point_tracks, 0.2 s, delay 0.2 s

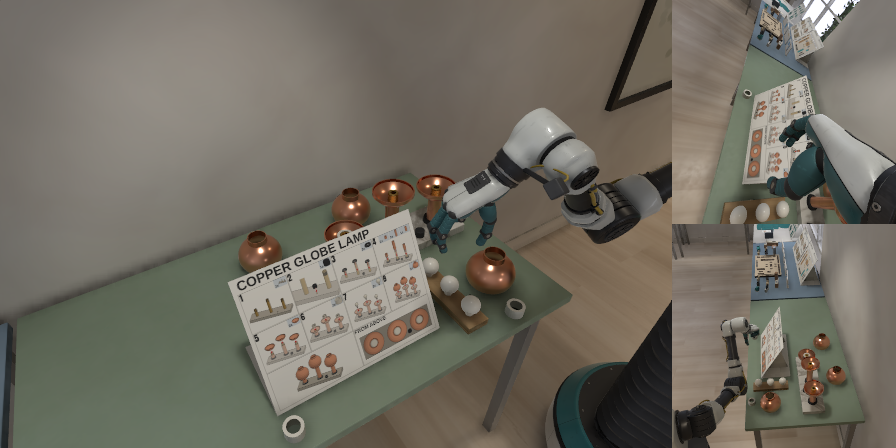R 229 32 782, 4 76 64, -99 10 -5, 56, tips 15 11 124, 24 82 125, 7 82 126, -10 40 66, -21 39 60. Base. Camera 857, -5 -77 -64
0: (471.0, 187.0, 0.705)
1: (480.8, 238.7, 0.784)
2: (440.2, 242.9, 0.780)
3: (0.015, 0.011, 0.124)
4: (0.024, 0.082, 0.125)
5: (0.007, 0.082, 0.126)
6: (-0.010, 0.040, 0.066)
7: (-0.021, 0.039, 0.060)
base: (0.000, 0.000, 0.000)

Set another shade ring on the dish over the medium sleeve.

0: (469.4, 184.5, 0.711)
1: (479.6, 236.3, 0.789)
2: (439.0, 240.4, 0.786)
3: (0.015, 0.012, 0.124)
4: (0.024, 0.082, 0.126)
7: (-0.021, 0.039, 0.059)
base: (0.024, -0.001, -0.020)
